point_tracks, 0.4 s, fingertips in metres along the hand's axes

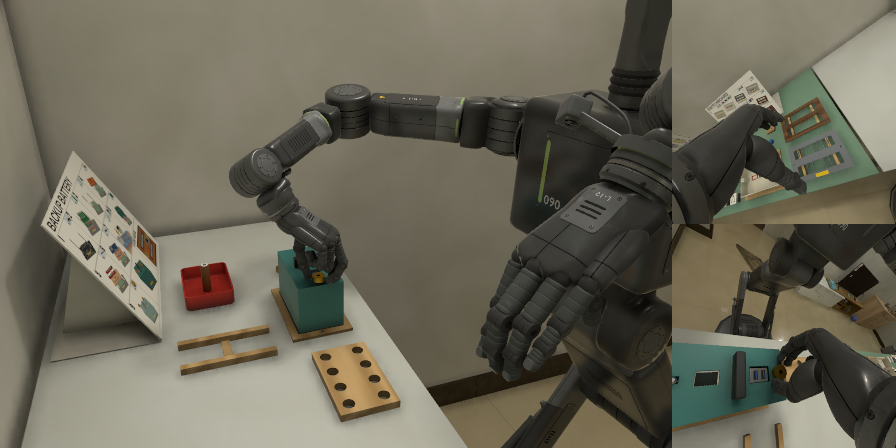R -31 91 1000, 1 90 43, 98 8 -19, 27, tips 15 25 124, 23 68 125, 7 68 125, -10 40 66, -21 39 59. L 184 95 478, 1 91 42, 91 -18 38, 96, tips 15 12 123, 21 -106 124, 4 -106 125, -13 -107 122, -28 -104 102. Base. Camera 627, 0 -91 -42
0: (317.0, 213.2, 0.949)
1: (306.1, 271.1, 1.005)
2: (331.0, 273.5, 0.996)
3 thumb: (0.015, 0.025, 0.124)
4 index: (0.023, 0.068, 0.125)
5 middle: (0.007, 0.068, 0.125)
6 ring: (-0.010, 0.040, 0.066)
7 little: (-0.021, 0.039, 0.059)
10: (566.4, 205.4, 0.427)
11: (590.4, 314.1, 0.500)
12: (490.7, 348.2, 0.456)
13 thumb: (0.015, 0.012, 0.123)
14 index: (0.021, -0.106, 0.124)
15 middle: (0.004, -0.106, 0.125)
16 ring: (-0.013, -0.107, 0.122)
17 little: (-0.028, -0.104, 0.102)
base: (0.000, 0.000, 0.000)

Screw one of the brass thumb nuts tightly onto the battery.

0: (317.0, 213.1, 0.950)
1: (307.9, 271.1, 1.004)
2: (329.1, 273.2, 0.997)
4 index: (0.023, 0.061, 0.125)
5 middle: (0.007, 0.059, 0.125)
10: (566.7, 205.1, 0.427)
11: (590.7, 313.8, 0.500)
12: (491.1, 347.8, 0.455)
